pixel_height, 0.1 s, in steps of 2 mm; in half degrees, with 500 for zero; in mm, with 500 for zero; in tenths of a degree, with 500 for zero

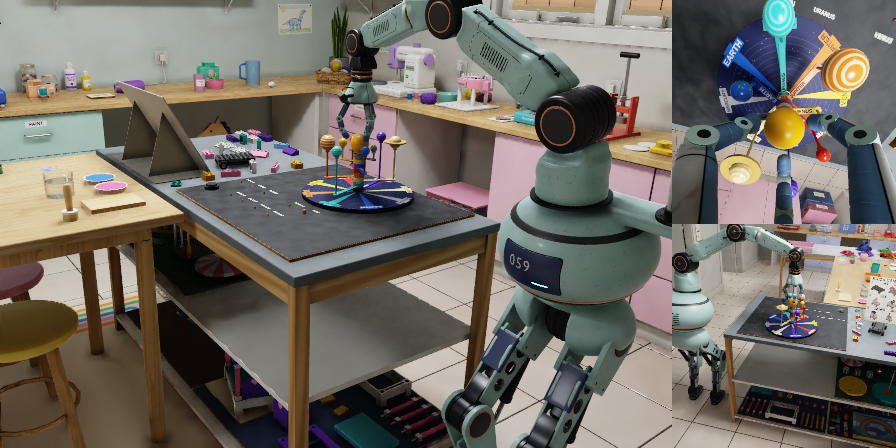R 77 377 1816, 1 100 0, -40 0 92, 59, tips 0 -38 147, 32 19 147, -32 19 147. Base. Camera 1331, 1 34 94, 100 -2 0

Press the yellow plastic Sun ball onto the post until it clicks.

R359138470500500500499t500500500i500500500m500500500 B500500500
